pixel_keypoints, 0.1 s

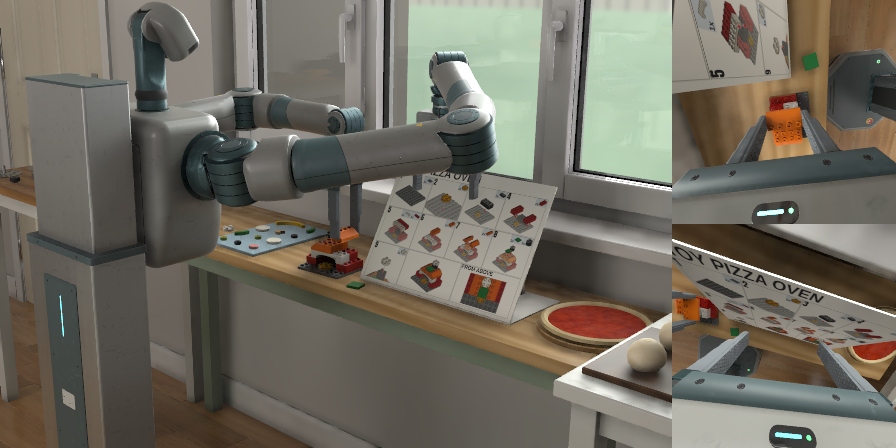R 236 -76 1980, 0 96 27, 81 16 -57, 128. L 22 16 2180, 0 96 27, -65 20 -73, 63. Base. Camera 692, 0 -96 -26

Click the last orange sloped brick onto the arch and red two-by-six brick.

R609365500578440500637453500 L508438500498516503517506498 B500500500
